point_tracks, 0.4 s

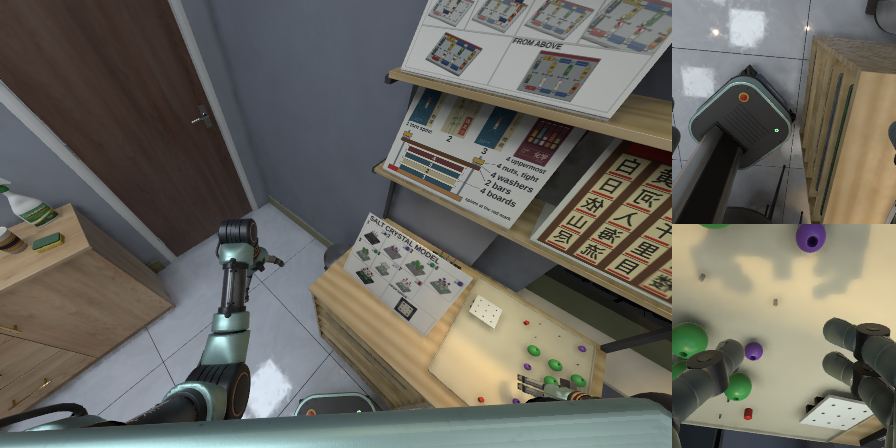R 603 492 677, 10 37 93, -96 -21 19, 48, tips 0 -33 146, 12 32 147, -12 32 147. L -232 176 714, 0 66 75, 65 -57 50, 126, tips 0 75 145, 12 -74 147, -12 -74 147. Base. Camera 1699, 0 -66 -75
0: (569.2, 400.2, 0.566)
1: (547.5, 389.7, 0.671)
2: (522.1, 381.8, 0.683)
3: (0.000, -0.033, 0.146)
4: (0.012, 0.032, 0.147)
5: (-0.012, 0.032, 0.147)
10: (251.5, 257.8, 0.623)
11: (279.9, 263.0, 0.750)
12: (242.5, 295.0, 0.677)
13: (0.000, 0.075, 0.145)
14: (0.012, -0.074, 0.147)
15: (-0.012, -0.074, 0.147)
base: (0.000, 0.000, 0.000)

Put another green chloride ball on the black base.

0: (587.0, 425.1, 0.536)
1: (560.2, 408.9, 0.642)
2: (533.5, 401.9, 0.652)
3: (0.000, -0.034, 0.146)
10: (251.4, 257.8, 0.623)
11: (279.9, 262.9, 0.750)
12: (242.5, 294.9, 0.677)
